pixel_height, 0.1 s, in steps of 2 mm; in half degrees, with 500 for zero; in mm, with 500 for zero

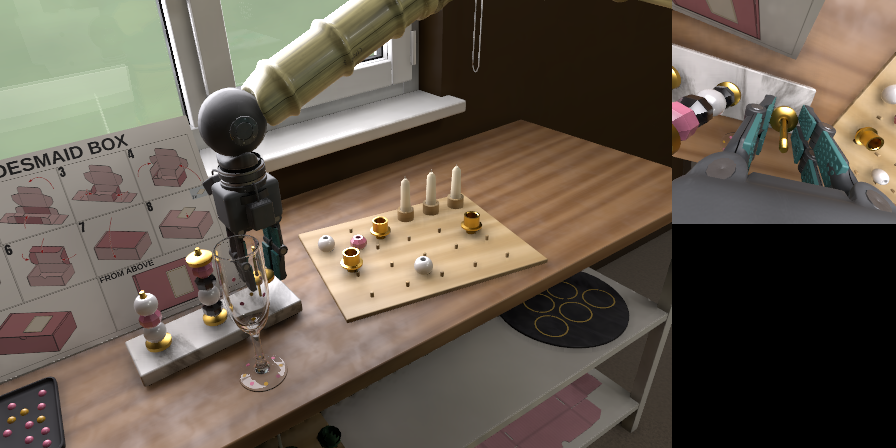R -150 447 637, 0 100 0, 83 0 56, 33. Camera 1286, -4 51 86, 100 8 0

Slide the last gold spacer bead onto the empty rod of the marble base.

R262277410500500500512
